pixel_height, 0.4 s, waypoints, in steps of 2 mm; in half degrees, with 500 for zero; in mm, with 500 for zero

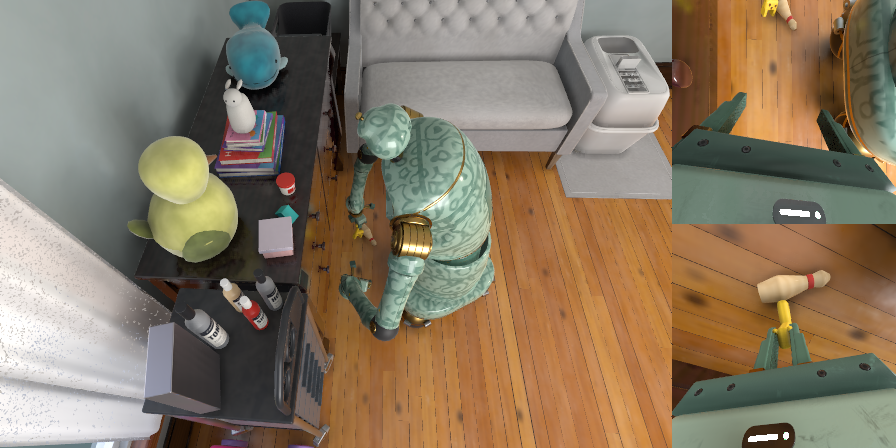R 11 1695 1062, 7 100 3, 50 -1 -87, 17. L -3 1547 680, 14 83 54, 96 1 -28, 100. Camera 1833, -5 84 53, 100 6 0

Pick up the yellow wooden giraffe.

R363220069500520500483
